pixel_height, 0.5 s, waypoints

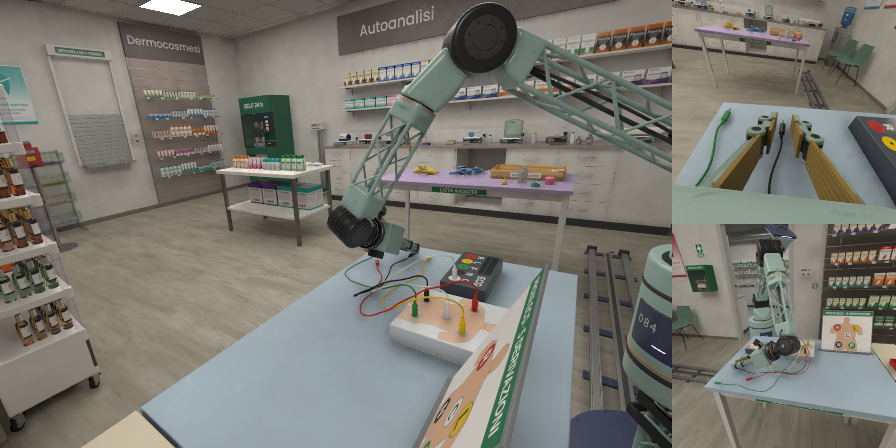R 216 412 1005, 59 47 66, 75 0 -66, 28. Camera 451, -2 30 95, 100 6 0

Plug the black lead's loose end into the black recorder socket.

R408250026500500500500
